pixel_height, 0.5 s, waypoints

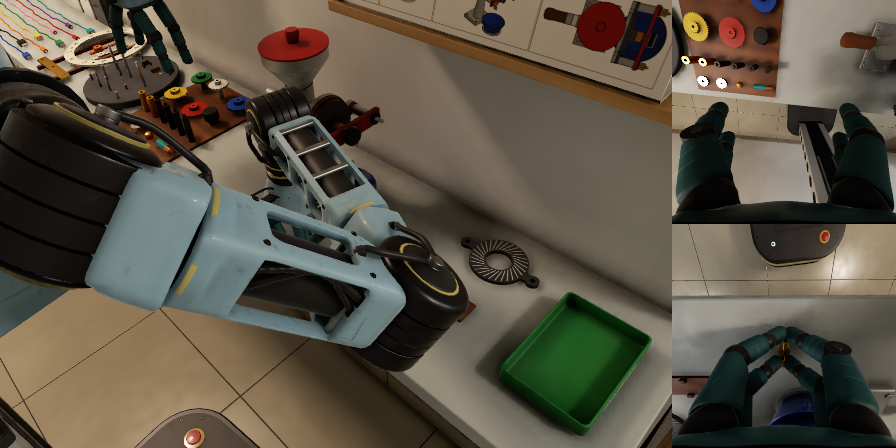R -100 574 568, 0 100 0, -69 0 72, 0, tips 19 -3 130, 19 7 131, -19 6 131, -19 -9 131. L -334 373 832, 0 100 0, 76 0 -65, 112, tips 19 66 131, 19 -66 131, -19 -66 131, -19 66 131. Base. Camera 595, -6 69 72, 100 8 0

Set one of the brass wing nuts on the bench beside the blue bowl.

R300244016499500499515t499487500i500509500m500511500r500492500 L152050223500500500500 B500500500
